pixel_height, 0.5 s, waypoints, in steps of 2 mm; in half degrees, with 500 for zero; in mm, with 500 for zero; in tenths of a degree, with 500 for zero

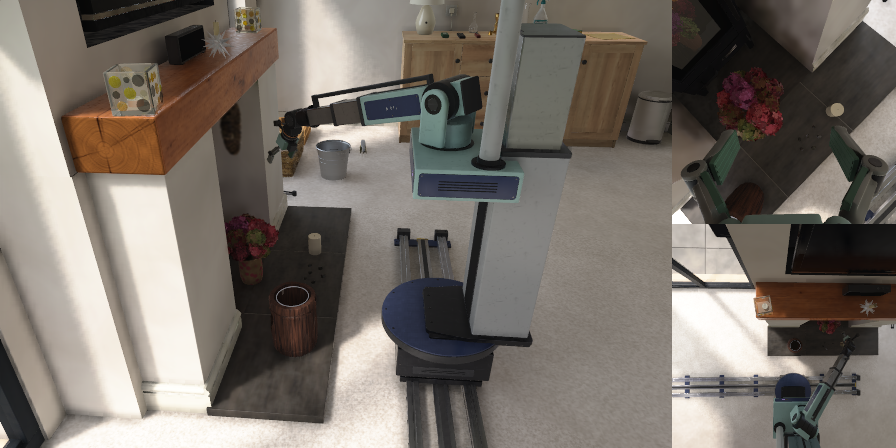R -241 775 1946, -37 87 34, 75 6 66, 96. Base. Camera 1395, 0 49 87, 100 1 0

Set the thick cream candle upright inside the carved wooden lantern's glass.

R280176270 B500500500
